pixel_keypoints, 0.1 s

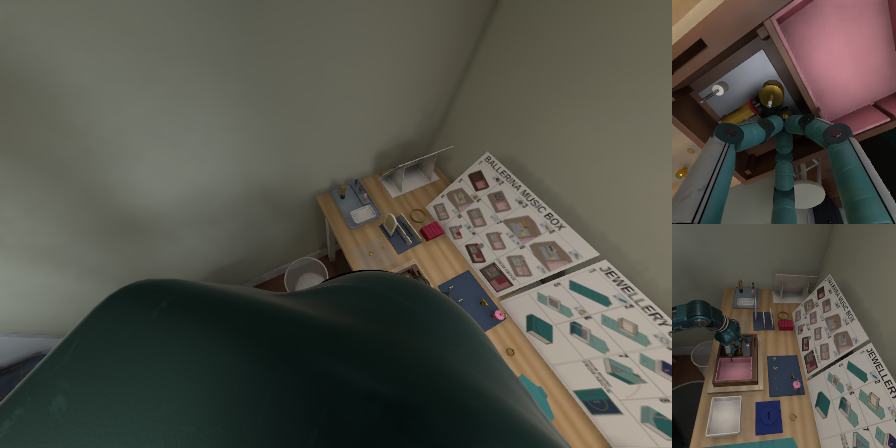R 227 255 748, -1 48 88, -58 71 -40, 3, tips 0 -10 153, 9 5 152, -8 5 152. Base. Camera 1607, 0 -48 -88

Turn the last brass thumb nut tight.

R578601497567605501566620493t500500500i501501501m499500501 B500500500
